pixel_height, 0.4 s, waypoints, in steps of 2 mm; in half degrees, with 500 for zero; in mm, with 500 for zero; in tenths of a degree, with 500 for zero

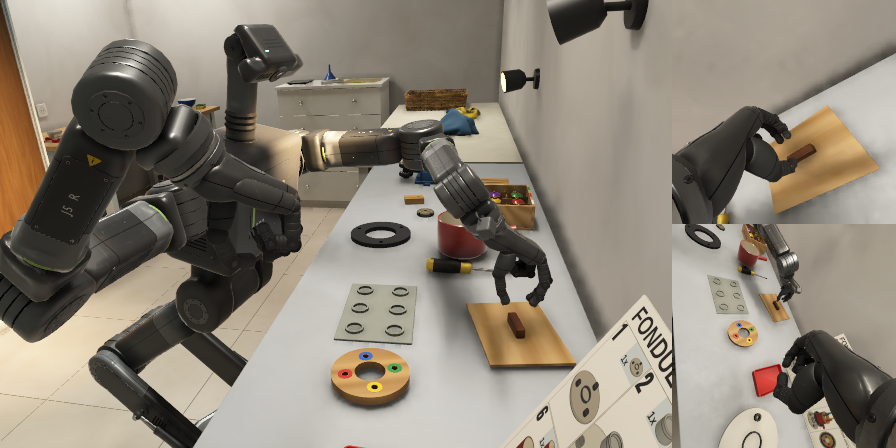R -92 234 495, 0 100 0, 85 0 53, 1, tips 18 34 107, 19 59 108, 7 43 74, -10 40 66, -22 39 60. L 298 457 794, 0 100 0, -100 0 4, 30, tips 15 -24 124, 24 -70 125, 6 -69 125, -10 -40 67, -22 -39 60. Base. Camera 1316, -2 35 93, 100 5 0

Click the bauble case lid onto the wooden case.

R261267541500500500501t500500500i500499500m499500499r500500500l500500500 L515322403500501500499t500501500i500501500m500500500r500500500l500500500
